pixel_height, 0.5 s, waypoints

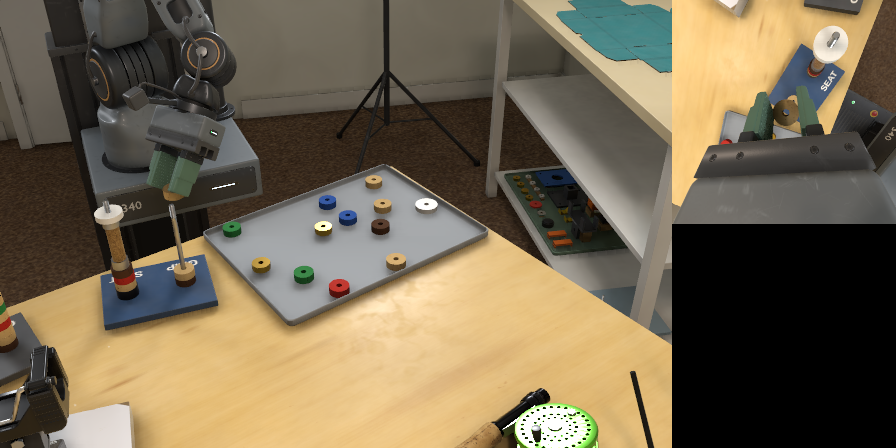R -264 534 943, -33 77 -55, -85 0 52, 31. Base. Camera 729, -2 55 84, 100 4 0

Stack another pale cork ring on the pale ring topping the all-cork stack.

R164189185500501500495
